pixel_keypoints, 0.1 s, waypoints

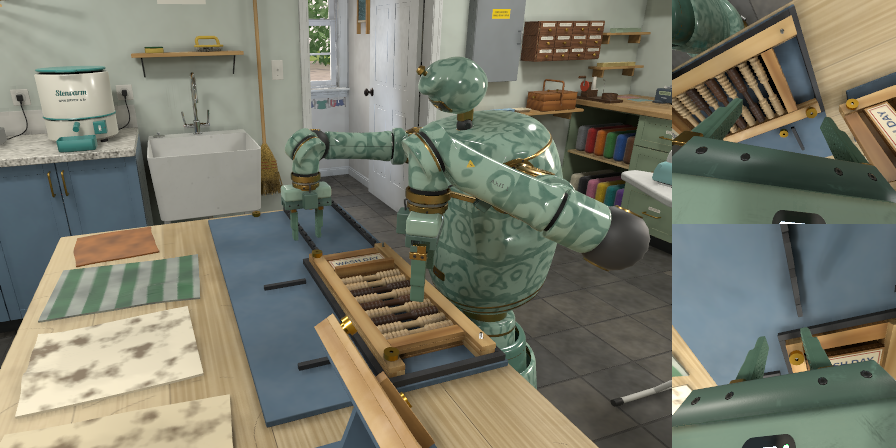R -71 23 1196, 0 93 37, 95 -12 30, 46. L 144 87 815, 1 93 36, -30 34 -89, 110. Base. Camera 1420, -1 -93 -37

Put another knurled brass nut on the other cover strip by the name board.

R454429560447502546464491568 L592473506583601507592550507 B500500500
